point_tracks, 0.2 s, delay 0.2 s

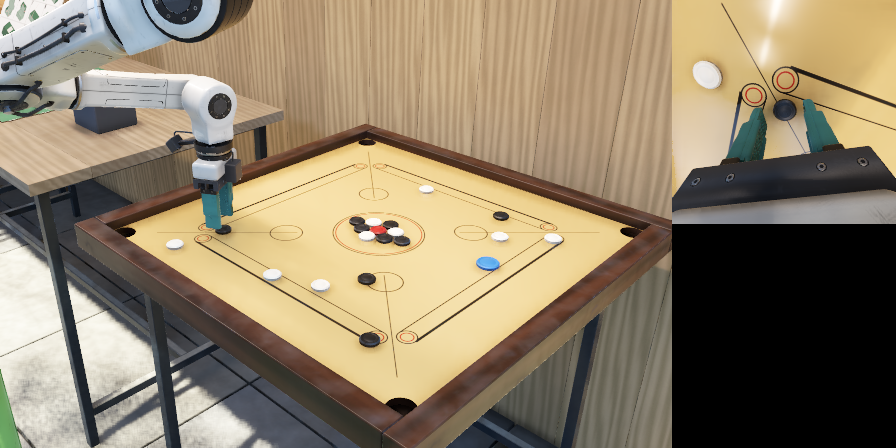R -221 -16 1324, 0 89 46, 26 -44 86, 46. Base. Camera 626, 0 -89 -46
0: (213.6, 155.5, 1.269)
1: (211.4, 222.1, 1.296)
2: (225.3, 207.0, 1.352)
base: (0.000, 0.000, 0.000)

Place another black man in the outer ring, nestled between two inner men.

0: (214.3, 163.1, 1.276)
1: (213.6, 227.5, 1.309)
2: (224.3, 215.7, 1.353)
